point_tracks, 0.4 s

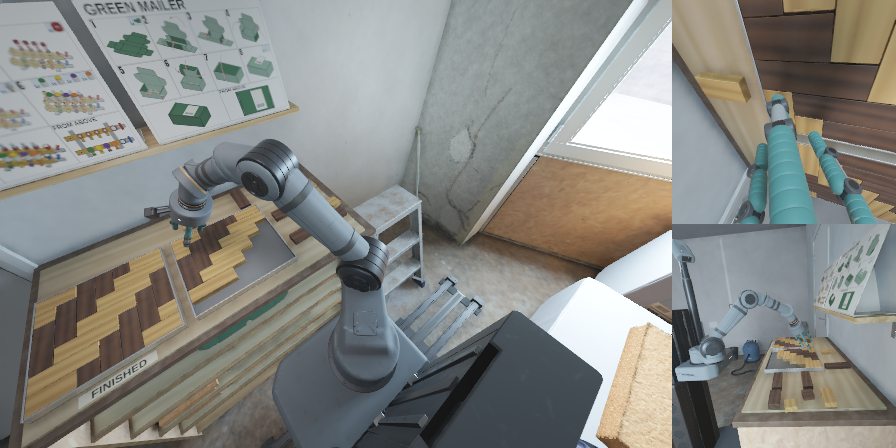R -490 29 740, -54 46 71, 81 52 27, 64. Base. Camera 659, 0 -66 -75
0: (189.3, 214.1, 0.654)
1: (173.8, 225.2, 0.728)
2: (199.0, 238.1, 0.751)
base: (0.000, 0.000, 0.000)

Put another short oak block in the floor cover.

0: (177.6, 206.8, 0.672)
1: (172.8, 213.4, 0.767)
2: (192.1, 229.8, 0.775)
